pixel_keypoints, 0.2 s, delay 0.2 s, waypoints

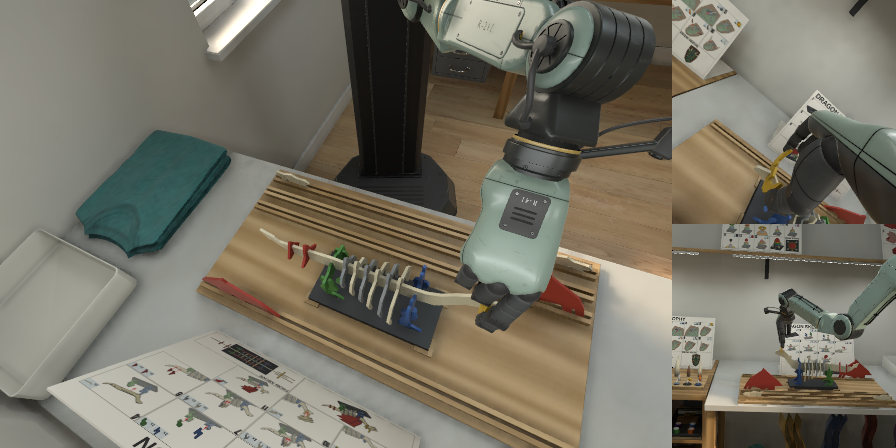R 196 80 427, 8 52 85, -43 79 -44, 43, tips 19 14 149, 20 98 150, 8 54 76, -14 51 67. Base. Camera 656, -14 -53 -84

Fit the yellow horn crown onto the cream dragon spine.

R692532515658573504649621521t501510499i501491500m500499501r500499501 B501500500
